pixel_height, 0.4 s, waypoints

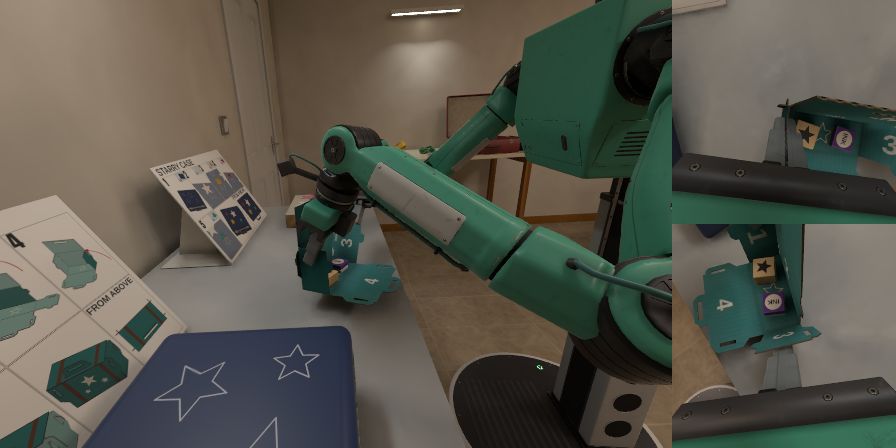R 22 259 667, -31 77 -56, -87 0 49, 0. L -59 239 496, -38 91 18, 41 0 91, 1. Base. Camera 357, -2 34 94, 100 6 0

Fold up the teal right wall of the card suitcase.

R346231104500500500500 L311256117500500500499 B500500500
